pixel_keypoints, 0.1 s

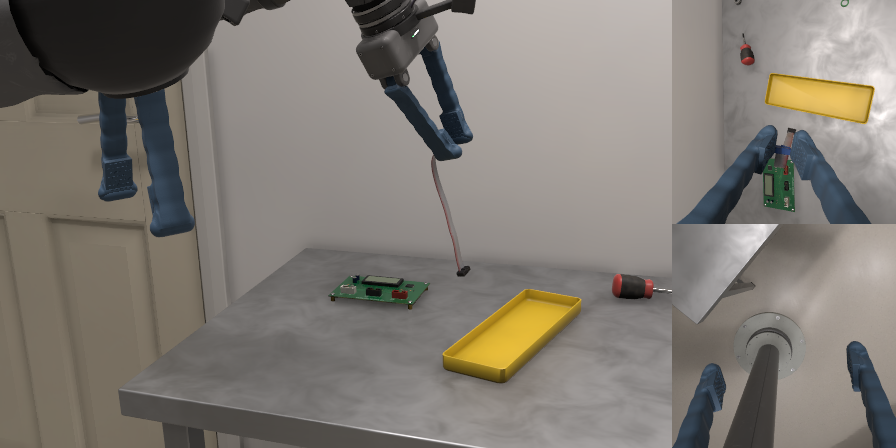R -164 -18 744, 5 96 29, 51 22 -83, 124. L 135 -97 1029, 48 77 42, -49 63 -61, 16. Camera 459, -5 -96 -29

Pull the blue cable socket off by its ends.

R290253500 L575252505622384509632367496
